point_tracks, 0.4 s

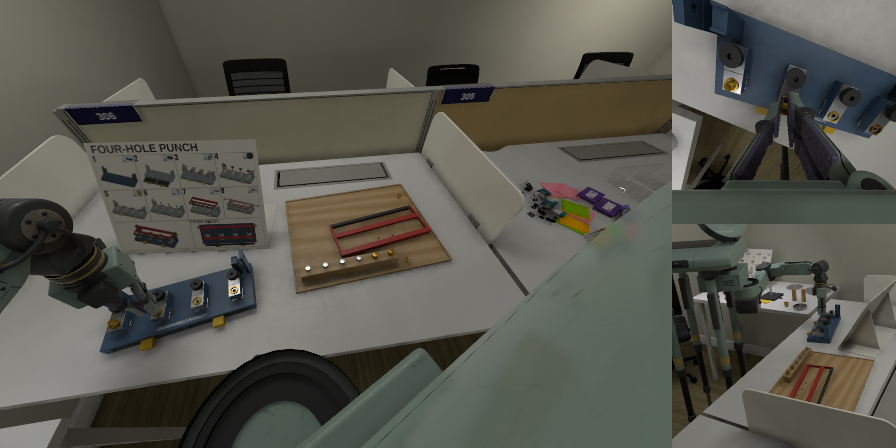R -392 167 457, 0 67 74, 80 -45 40, 8. Base. Head -32 48. Camera 542, 0 -67 -74
0: (96.2, 275.6, 0.367)
1: (134.8, 308.9, 0.451)
2: (150.6, 300.8, 0.462)
base: (0.000, 0.000, 0.000)
head: (-0.560, 0.838)

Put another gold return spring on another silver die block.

0: (102.4, 277.5, 0.375)
1: (141.5, 308.6, 0.460)
2: (152.5, 302.9, 0.468)
